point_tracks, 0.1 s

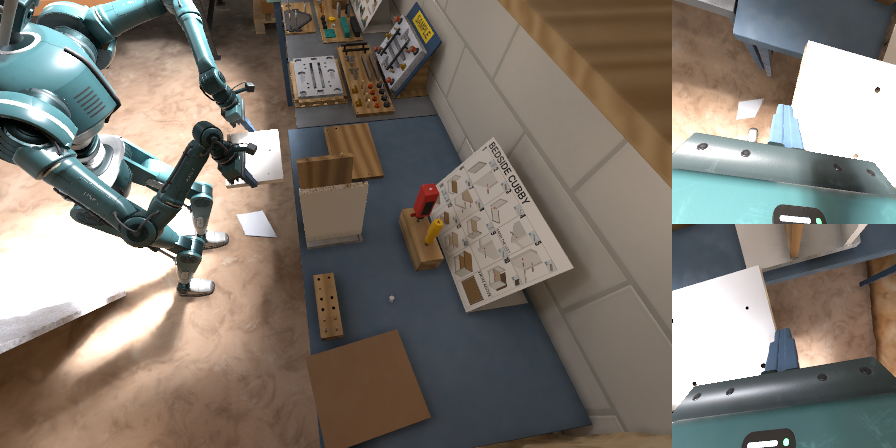R -260 -128 972, 35 49 80, 15 81 -56, 0. L -303 -338 1115, 34 45 82, 18 83 -53, 0. Base. Camera 1712, 1 -53 -85
0: (228.1, 156.8, 0.877)
1: (252.0, 179.9, 0.978)
2: (251.9, 184.6, 0.967)
10: (229.7, 103.2, 1.016)
11: (250.6, 130.8, 1.110)
12: (250.4, 127.1, 1.120)
base: (0.000, 0.000, 0.000)

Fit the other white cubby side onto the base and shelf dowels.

0: (229.0, 155.5, 0.879)
1: (252.6, 178.2, 0.981)
2: (252.7, 183.0, 0.970)
10: (230.4, 103.0, 1.017)
11: (251.1, 131.1, 1.109)
12: (251.0, 127.5, 1.120)
base: (0.033, 0.018, 0.000)
